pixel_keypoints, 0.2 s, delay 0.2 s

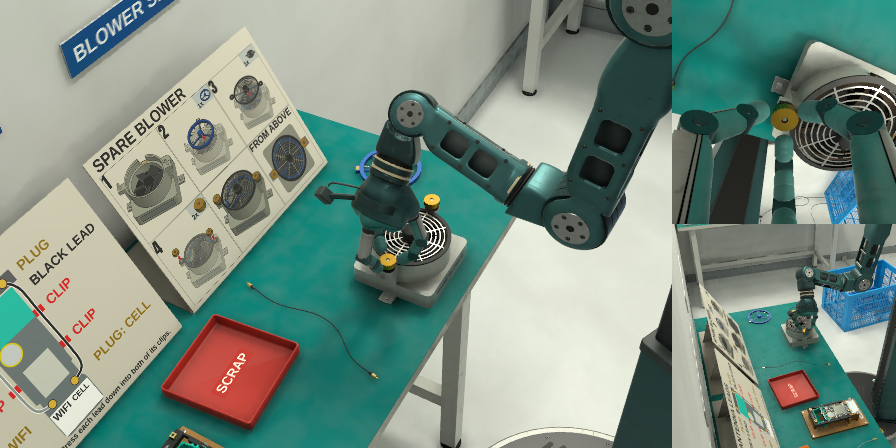R 79 48 1333, 6 70 71, 64 -57 51, 31, tips 0 -24 153, 20 12 152, -21 12 152. Camera 1076, -7 -71 -70

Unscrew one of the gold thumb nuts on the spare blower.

R548463501539558503561535498t500500500i500500500m500500500
